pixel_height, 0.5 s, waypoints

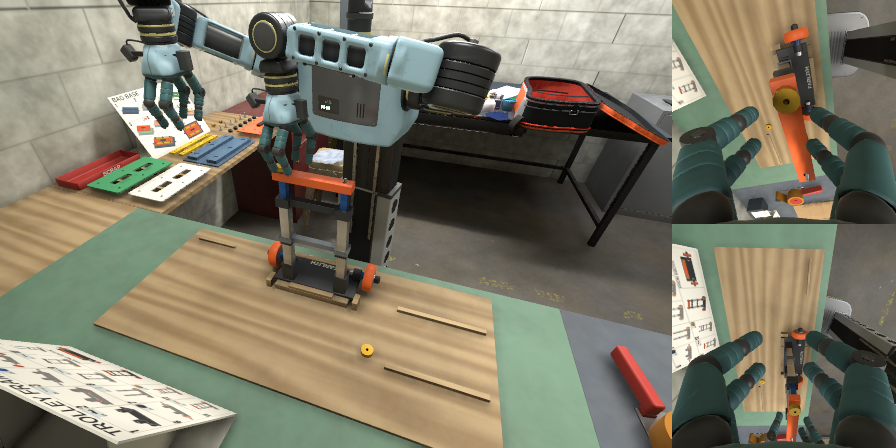R -310 213 656, 1 100 1, 29 -1 96, 40, tips 18 -28 131, 19 28 131, -19 28 131, -19 -28 131. L -84 279 602, 7 100 -5, 55 0 83, 48, tips 19 32 131, 19 -32 131, -19 -32 131, -19 32 131. Base. Camera 652, 1 58 81, 100 -3 0

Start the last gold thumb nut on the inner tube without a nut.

R180116440500500500499t500500500i500500500m500500500r500500500 L331185368499436504503t500501500i500498500m500498500r500502500 B500500500
